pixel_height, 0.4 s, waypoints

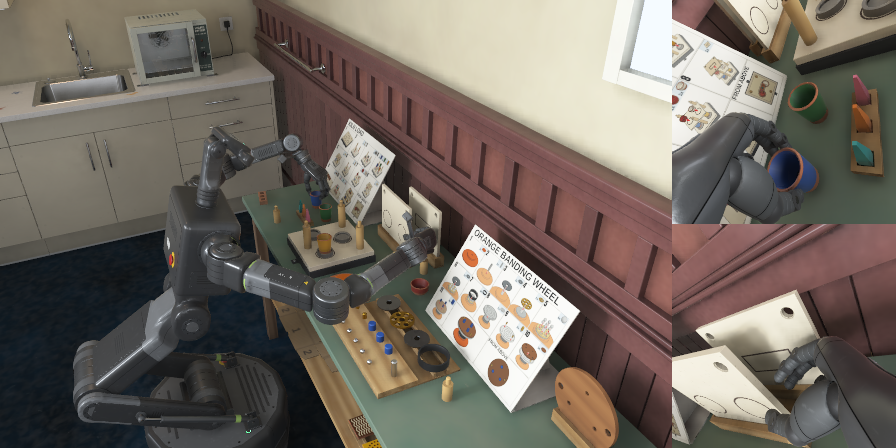R 208 998 1599, -34 42 84, 93 1 37, 31, tips 15 24 124, 24 70 125, 6 70 125, -10 40 66, -21 39 59. L -123 1061 2024, 0 100 0, -84 0 55, 39, tips 15 -21 124, 24 -76 125, 6 -75 125, -10 -40 62, -21 -40 56. Base. Camera 1120, -2 51 86, 100 4 0

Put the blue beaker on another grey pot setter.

R412234122500500500501t500501500i501500501m500500500r500500499l500500500 L314183118500500500486t500497500i500503500m500503500r500500497l500500498 B500500500
